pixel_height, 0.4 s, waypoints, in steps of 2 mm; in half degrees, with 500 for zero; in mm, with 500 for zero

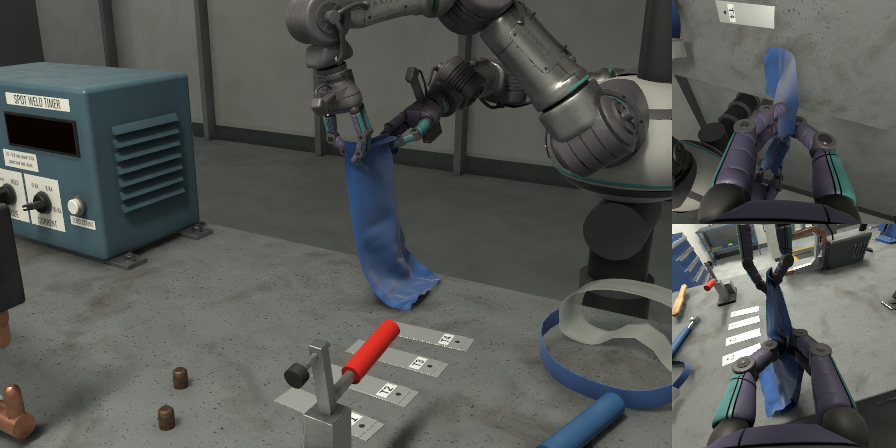R 73 215 947, -64 36 -68, -71 6 70, 0, tips 0 -4 98, 8 3 99, -8 3 98. L 20 211 871, 24 97 7, -87 19 45, 0, tips 0 4 97, 8 -3 98, -8 -3 98. Camera 1272, -1 33 94, 100 2 0

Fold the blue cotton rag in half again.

R377140529498505500500t500519489i500483491m500487493 L337151531499500498500t500483490i500514492m500514492
